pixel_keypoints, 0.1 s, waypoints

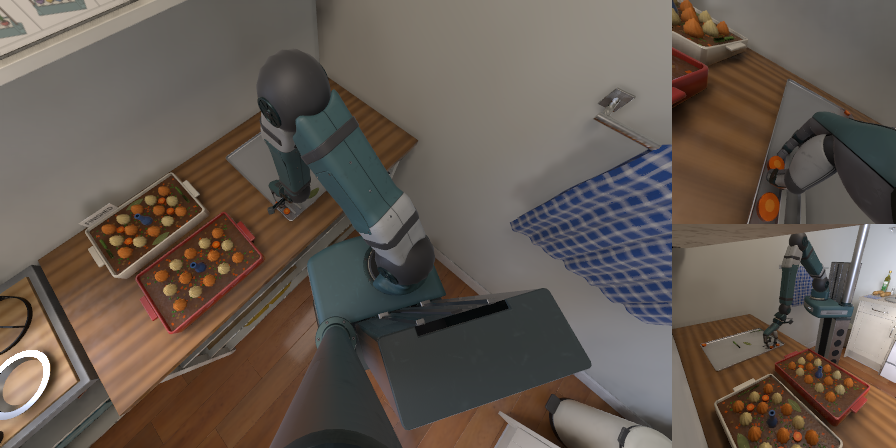R -221 -85 860, -17 46 87, -54 -78 31, 9, tips 15 28 124, 15 62 125, 7 44 72. Base. Camera 790, 0 -36 -93

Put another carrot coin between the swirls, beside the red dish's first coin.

R437429460441462467439457463t501506499i501495499m500500495 B500500500
